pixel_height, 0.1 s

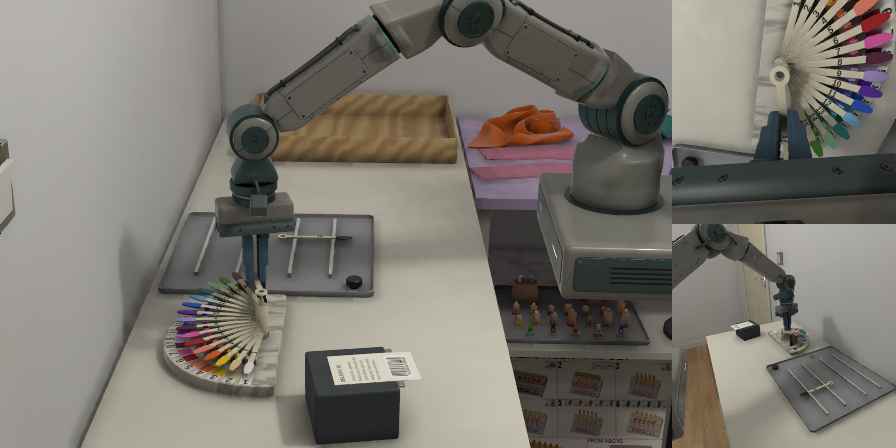R -119 705 1544, 0 100 0, -97 0 -24, 7. Base. Camera 806, 0 37 93, 100 0 0

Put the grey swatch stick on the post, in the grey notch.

R255278093500500500493 B500500500
